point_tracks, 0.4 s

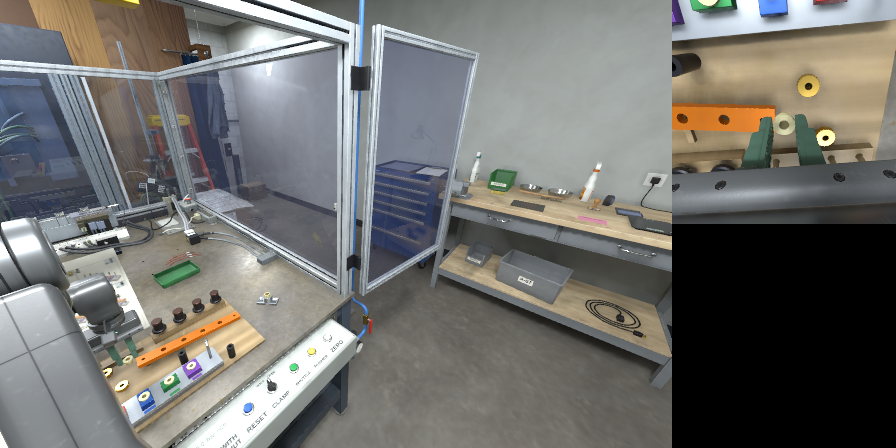R -573 363 691, 0 90 43, -67 32 -67, 22. Base. Camera 707, 0 -91 -42
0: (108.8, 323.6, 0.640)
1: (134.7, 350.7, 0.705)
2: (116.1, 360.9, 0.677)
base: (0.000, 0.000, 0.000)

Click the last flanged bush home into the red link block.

0: (94.2, 352.2, 0.561)
1: (122.4, 381.5, 0.622)
2: (105.9, 391.3, 0.601)
